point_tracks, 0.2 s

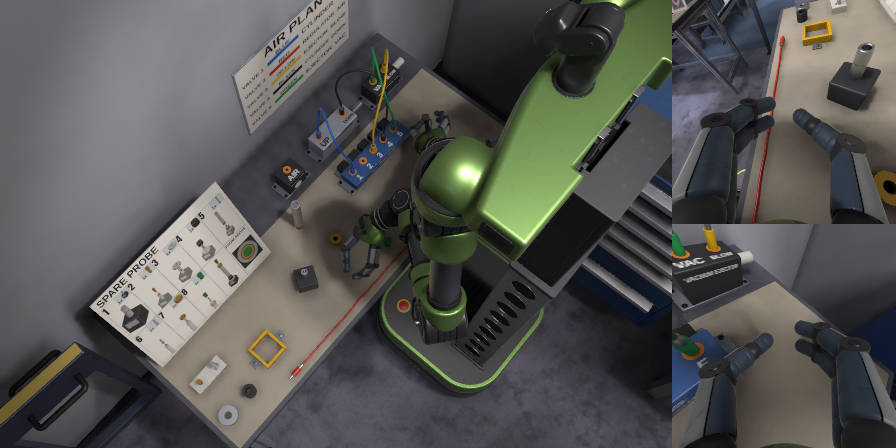R 268 -296 2000, 12 -62 77, 94 -17 -29, 23, tips 0 -21 145, 12 20 147, -12 19 147. L 45 122 1851, -38 90 23, -73 -44 51, 19, tips 0 19 145, 12 -18 147, -12 -18 147. Base. Camera 1862, -2 -35 -94
0: (428.8, 141.0, 1.907)
1: (422.2, 120.2, 2.006)
2: (437.1, 116.9, 1.993)
3: (0.000, -0.021, 0.145)
4: (0.012, 0.020, 0.147)
5: (-0.012, 0.019, 0.147)
10: (370.3, 228.6, 1.824)
11: (346.7, 266.0, 1.861)
12: (357.8, 273.1, 1.841)
13: (0.000, 0.019, 0.145)
14: (0.012, -0.018, 0.147)
15: (-0.012, -0.018, 0.147)
base: (0.000, 0.000, 0.000)

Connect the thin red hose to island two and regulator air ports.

0: (429.4, 142.6, 1.909)
1: (422.1, 121.5, 2.008)
2: (436.9, 117.8, 1.996)
5: (-0.012, 0.019, 0.146)
10: (370.6, 230.5, 1.823)
11: (346.5, 267.7, 1.859)
12: (357.5, 275.0, 1.838)
13: (0.000, 0.019, 0.146)
